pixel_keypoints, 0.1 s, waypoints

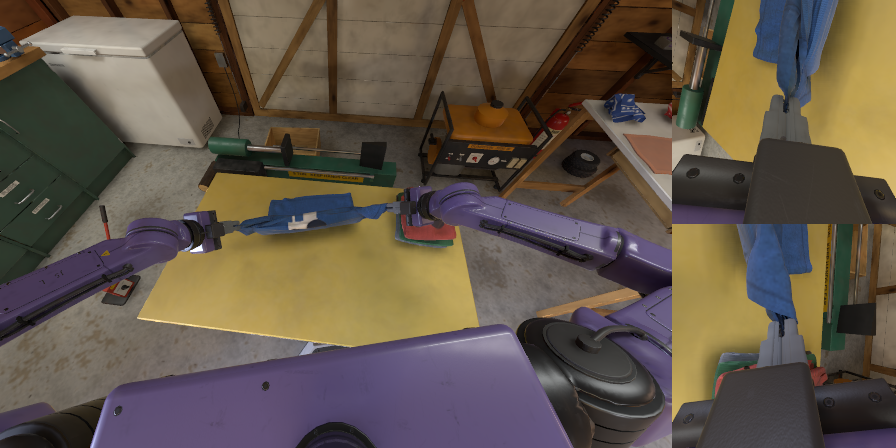R 166 -49 653, -44 -4 90, -11 -99 -10, 3. L -286 5 622, 29 -13 95, 12 99 10, 4. Base. Head -8 58. Camera 684, 0 -53 -85

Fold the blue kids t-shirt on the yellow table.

R588497518557503516555486514 L363539518401531516399514514 B500500500
